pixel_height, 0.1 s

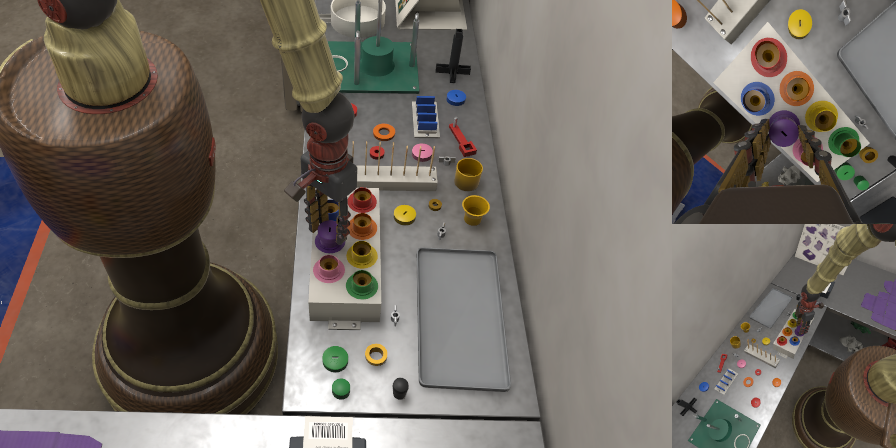R -15 982 779, 0 100 0, 74 0 -67, 45. Camera 1093, 0 78 62, 100 0 0

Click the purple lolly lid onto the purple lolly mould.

R329227106500500500490
